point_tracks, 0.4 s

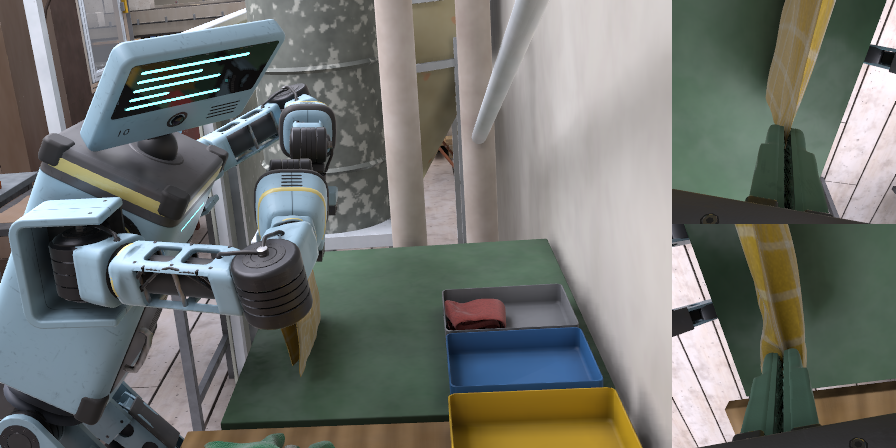R -77 124 1488, -1 95 32, 100 4 -7, 3. L -55 44 1731, -1 95 31, -100 -3 7, 3. Base. Camera 720, -9 -95 -30
0: (290.0, 229.0, 1.450)
1: (283.8, 294.3, 1.489)
2: (296.8, 294.8, 1.487)
10: (307.7, 187.7, 1.694)
11: (302.2, 244.9, 1.732)
12: (313.5, 245.2, 1.731)
base: (0.000, 0.000, 0.000)

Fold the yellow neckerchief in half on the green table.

0: (288.9, 223.9, 1.454)
1: (281.3, 289.2, 1.492)
2: (295.6, 289.9, 1.491)
10: (306.7, 183.5, 1.697)
11: (299.7, 240.4, 1.736)
12: (312.4, 241.0, 1.734)
